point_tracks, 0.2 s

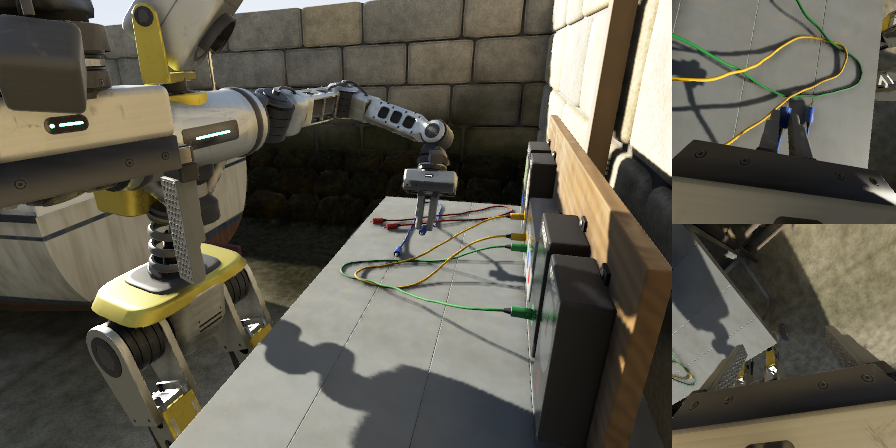R -143 46 256, 4 93 36, -66 30 -69, 110. L 197 2 944, -16 98 -11, -92 -11 39, 13. Base. Camera 422, -4 -93 -36
0: (42.1, 93.1, 0.213)
1: (195.2, 260.9, 0.301)
2: (-35.9, 353.7, 0.212)
10: (430.7, 171.8, 0.957)
11: (415.9, 222.9, 0.950)
12: (430.8, 224.6, 0.938)
base: (0.000, 0.000, 0.000)

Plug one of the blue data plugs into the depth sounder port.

0: (42.9, 92.5, 0.213)
1: (195.6, 260.4, 0.301)
2: (-35.1, 352.8, 0.212)
10: (433.7, 159.5, 0.981)
11: (429.5, 210.3, 0.965)
12: (438.4, 210.4, 0.963)
